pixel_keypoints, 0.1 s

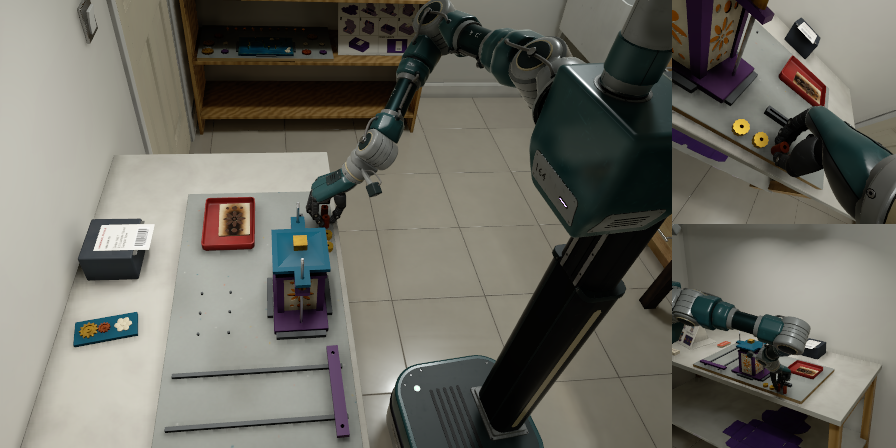R -23 -12 1233, -5 70 71, -99 3 -10, 11, tips 15 34 124, 24 59 126, 6 60 125, -10 40 64, -22 39 58. Base. Camera 916, 6 -70 -71

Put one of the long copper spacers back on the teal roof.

R492435500494491499485491500t502510497i499494498m500495498r500500497l501501497
